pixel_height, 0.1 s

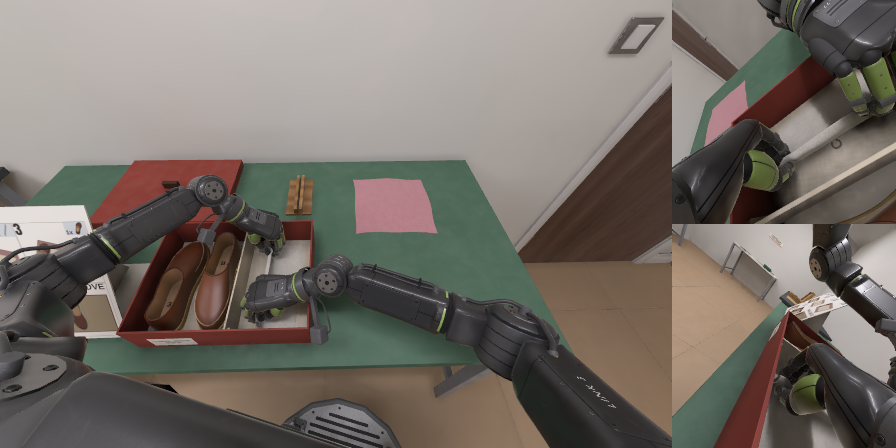R -167 585 231, -34 94 -1, -94 -34 -3, 0, tips 16 43 122, 21 57 126, 4 56 125, -13 52 122, -28 54 109. L -172 583 405, -4 100 -1, -100 -4 -2, 0, tips 17 -41 123, 21 -57 125, 4 -50 125, -13 -50 122, -28 -52 109. Base. Head 14 49. Camera 618, 0 76 65, 100 0 0

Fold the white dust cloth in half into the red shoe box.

R259316033500500500520t499485502i500509499m500510500r500514500l500511500 L269250035500500500520t498513501i500491500m500484500r500486499l500485500 B500500500
